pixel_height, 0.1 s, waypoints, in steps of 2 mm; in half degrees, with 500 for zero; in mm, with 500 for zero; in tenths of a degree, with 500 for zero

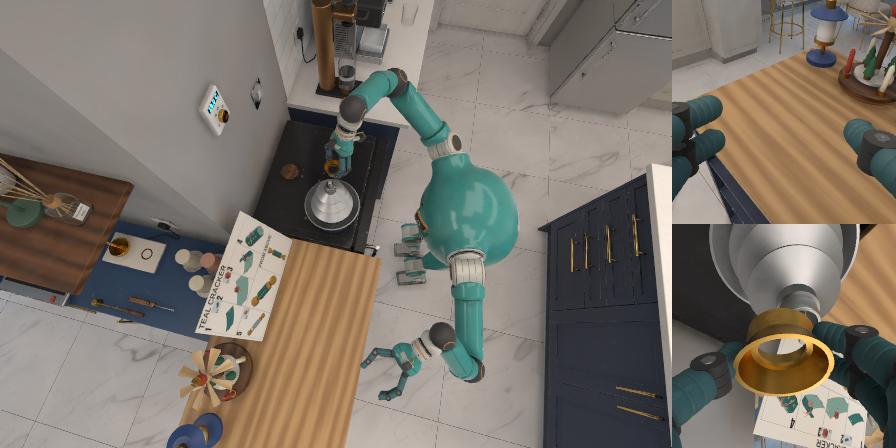R -31 893 507, -25 94 -22, 51 -6 -86, 41, tips 0 -31 145, 12 25 146, -12 30 147. L 85 976 -141, -80 32 -51, -54 1 84, 74, tips 0 46 146, 12 -45 146, -12 -45 147. Base. Camera 2135, -3 95 33, 100 3 0

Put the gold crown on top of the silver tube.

R329177611500497500486t500508498i500494498m500492499 L373378579500500500501t500500500i500499500m500500500 B501500500
